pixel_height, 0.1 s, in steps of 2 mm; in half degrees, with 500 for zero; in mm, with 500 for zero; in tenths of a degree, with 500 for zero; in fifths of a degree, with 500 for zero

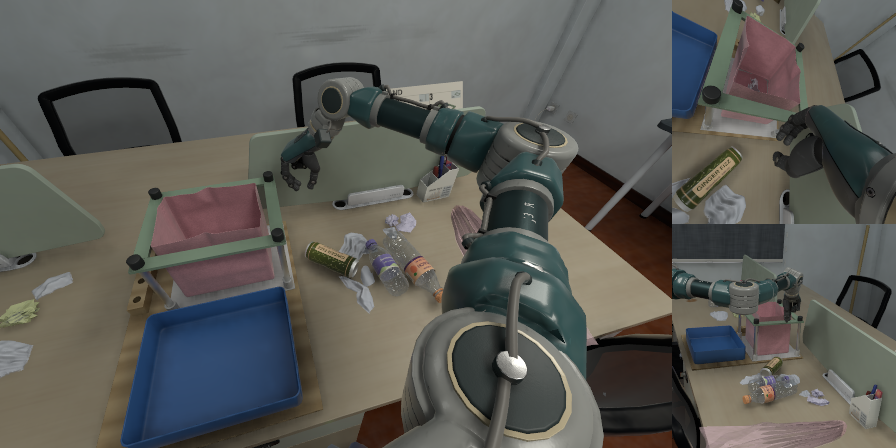R -77 417 548, 9 100 1, -98 9 18, 18, tips 16 32 123, 23 65 125, 6 65 125, -10 40 65, -21 39 59. Base. Head -50 45. Camera 1407, 0 71 70, 100 0 0

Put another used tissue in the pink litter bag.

R324188482500492497505t500496501i500502500m500502501r500500501l500500500 B500500500 E500500
